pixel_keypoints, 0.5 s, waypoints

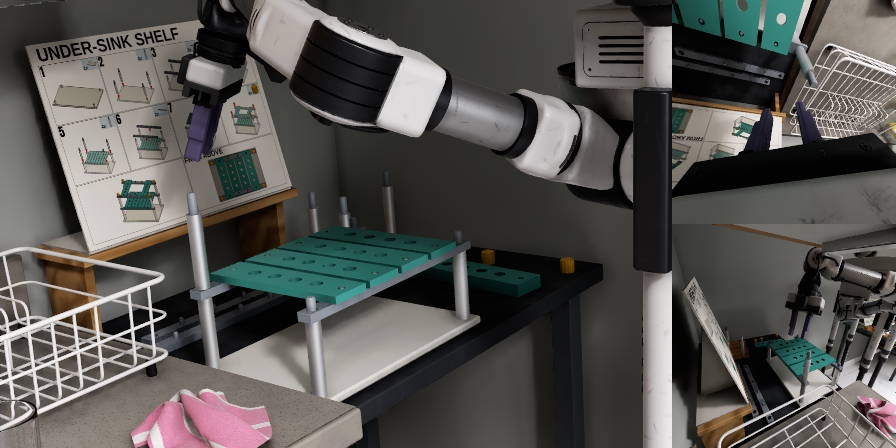R -179 -100 1415, -26 92 31, -19 27 -95, 33. Base. Camera 1406, -9 -96 -25

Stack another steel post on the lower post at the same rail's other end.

R443291625428402619419413623 B500500500
